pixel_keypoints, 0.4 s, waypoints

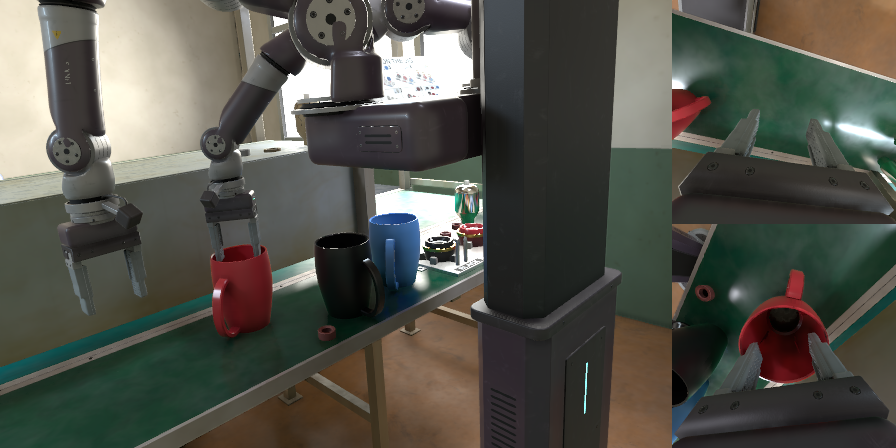R -201 58 975, 10 96 25, -99 10 2, 66. L -336 110 719, 10 96 25, -70 25 -67, 66. Base. Camera 1197, -9 -96 -25

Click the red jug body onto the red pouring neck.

R395468505424548505384555504 L262493500 B500500500
